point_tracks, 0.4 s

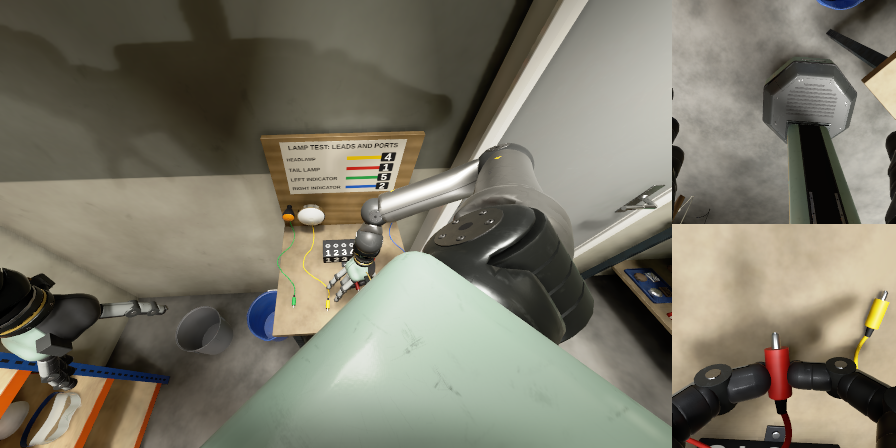R 67 213 762, -9 73 68, -94 16 -30, 8, tips 0 -16 128, 23 76 146, 0 9 130, -23 88 140. L -404 208 408, 0 62 78, 73 -54 43, 126, tips 0 76 145, 23 -74 147, 0 -74 147, -23 -74 147. Base. Head -43 52. Camera 1634, 0 -62 -79
0: (360.7, 264.1, 0.681)
1: (358.3, 284.5, 0.766)
2: (350.9, 286.5, 0.758)
3: (0.000, -0.016, 0.128)
4: (0.023, 0.076, 0.146)
5: (0.000, 0.009, 0.130)
6: (-0.023, 0.088, 0.140)
10: (47.1, 318.5, 0.314)
11: (156.2, 309.1, 0.440)
12: (63.7, 370.1, 0.377)
13: (0.000, 0.076, 0.145)
14: (0.023, -0.074, 0.147)
15: (0.000, -0.074, 0.147)
16: (-0.023, -0.074, 0.147)
base: (0.000, 0.000, 0.000)
head: (-0.758, 0.902)

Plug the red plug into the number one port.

0: (357.7, 250.8, 0.664)
1: (348.8, 266.0, 0.764)
2: (343.9, 268.0, 0.755)
3: (0.000, -0.010, 0.124)
4: (0.023, 0.077, 0.145)
5: (0.000, -0.003, 0.123)
6: (-0.023, 0.077, 0.145)
10: (47.4, 318.6, 0.314)
11: (156.3, 309.1, 0.440)
12: (63.9, 370.1, 0.378)
